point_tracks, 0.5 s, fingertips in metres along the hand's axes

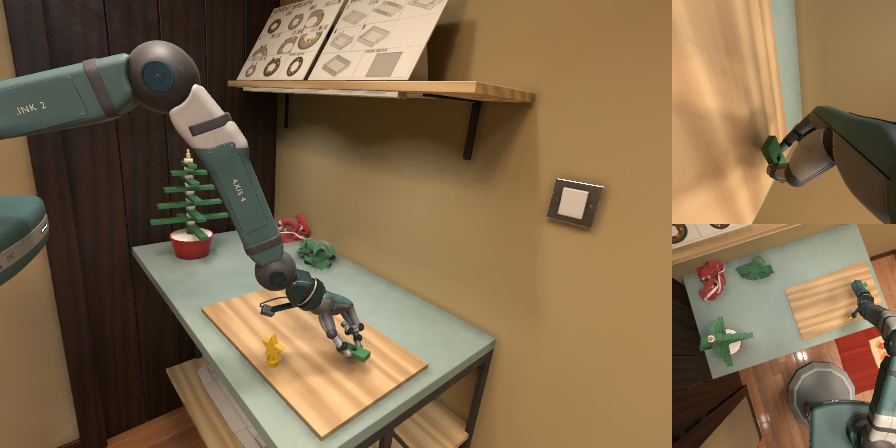R 36 253 752, 43 90 -9, 59 -21 78, 11, tips 15 27 124, 16 63 126, 6 44 68. Base. Camera 520, 8 -95 -30
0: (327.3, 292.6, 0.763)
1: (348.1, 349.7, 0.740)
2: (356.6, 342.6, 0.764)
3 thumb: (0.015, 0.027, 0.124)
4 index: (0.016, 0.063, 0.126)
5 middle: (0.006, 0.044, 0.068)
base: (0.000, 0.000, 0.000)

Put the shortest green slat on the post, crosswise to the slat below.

0: (283.1, 287.1, 0.818)
1: (318.6, 328.9, 0.800)
2: (322.1, 324.3, 0.818)
3 thumb: (0.016, 0.038, 0.121)
4 index: (0.017, 0.052, 0.122)
5 middle: (0.006, 0.044, 0.063)
